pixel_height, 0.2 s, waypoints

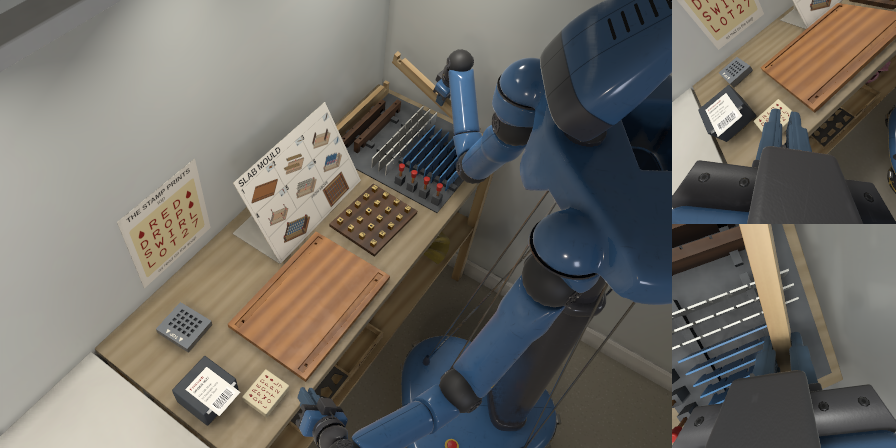R 375 1390 1618, -5 93 35, 72 -21 66, 18. L -45 1385 587, -37 48 80, 88 46 13, 10. Base. Camera 1580, 1 79 62, 100 -2 0

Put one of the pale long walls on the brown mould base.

R434106193498509508482 L306395194 B500500500
